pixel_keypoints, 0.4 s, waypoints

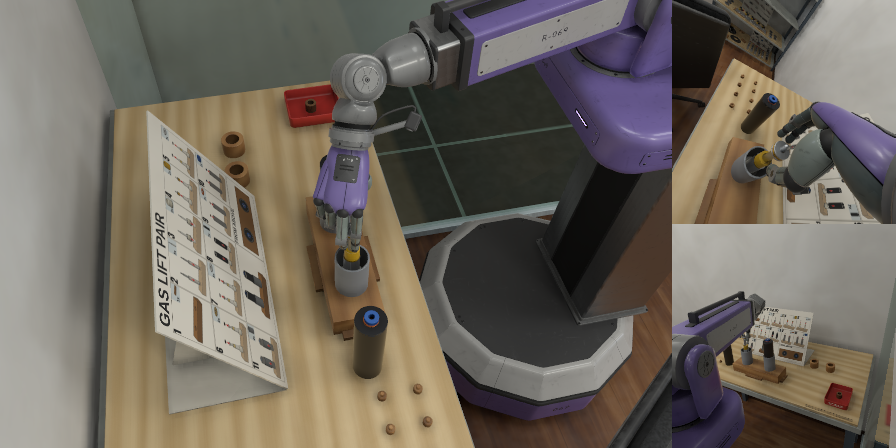R 26 8 949, 0 63 78, -18 76 -62, 43, tips 15 19 122, 24 77 123, 6 77 123, -8 30 74, -18 31 66. Base. Camera 1709, -1 -61 -79

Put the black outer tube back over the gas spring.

R521404443523459457514524440t500490500i500510500m500510500r499501504l500501503 B500500500
